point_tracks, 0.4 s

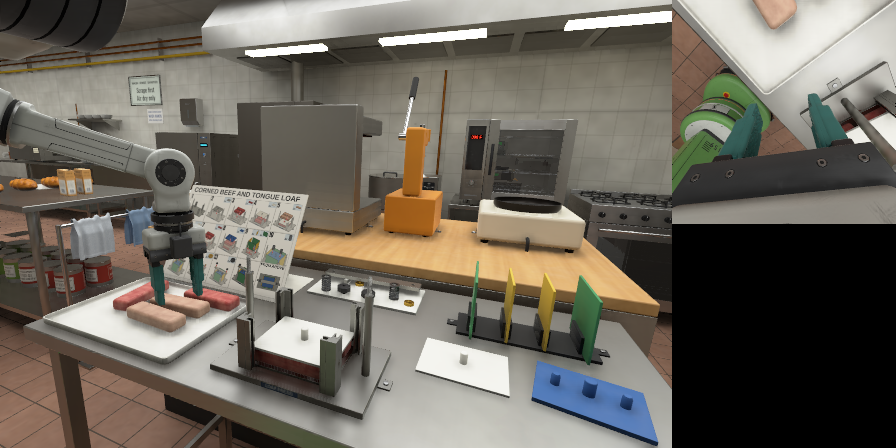R -292 127 643, -2 98 22, 76 -12 64, 56. Base. Camera 400, 3 -97 -22
0: (173.1, 228.4, 0.617)
1: (156.0, 296.4, 0.619)
2: (198.8, 286.1, 0.668)
base: (0.000, 0.000, 0.000)

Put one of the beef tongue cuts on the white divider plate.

0: (149.5, 228.0, 0.683)
1: (135.7, 290.7, 0.679)
2: (172.5, 279.3, 0.740)
